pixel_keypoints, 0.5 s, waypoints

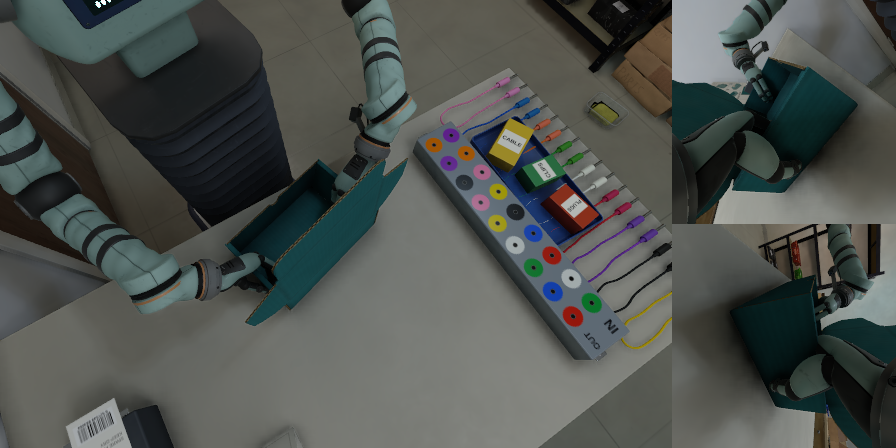R -126 112 677, 43 57 70, 70 -70 14, 4, tips 12 30 104, 17 46 104, 3 48 104. L 27 -42 727, 8 56 83, 68 -63 37, 20, tips 13 -24 104, 18 -56 105, 4 -57 104. Base. Camera 697, 0 -34 -94

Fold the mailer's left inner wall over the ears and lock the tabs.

R393541516430597512437586511t506531484i500486493m500493497 L511403503518462497510473505t501480493i499516495m500506498
